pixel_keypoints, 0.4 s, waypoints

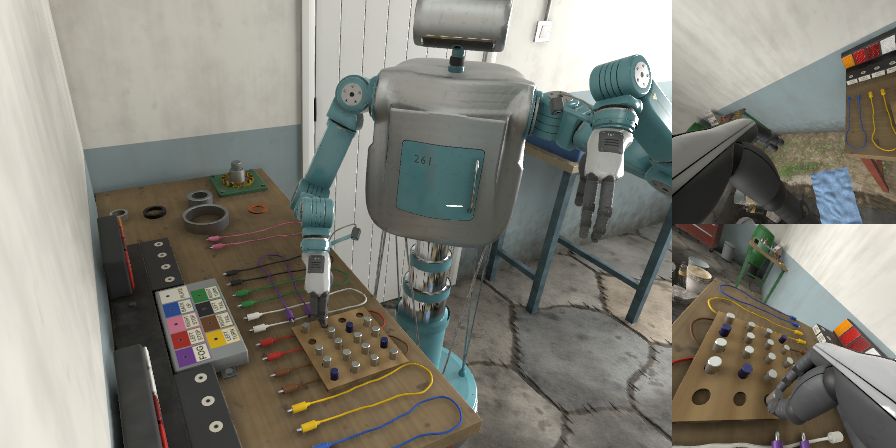R -28 197 1064, 5 89 45, -11 45 -89, 4, tips 15 33 125, 16 61 126, 6 43 74. L 403 -15 798, -3 87 49, 30 -46 84, 96, tips 15 12 123, 21 -106 124, 4 -106 125. Base. Camera 1578, 3 -87 -49

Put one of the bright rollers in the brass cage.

R459531532464598526462605532t501512496i502488496m500500496 L767380500 B500500500
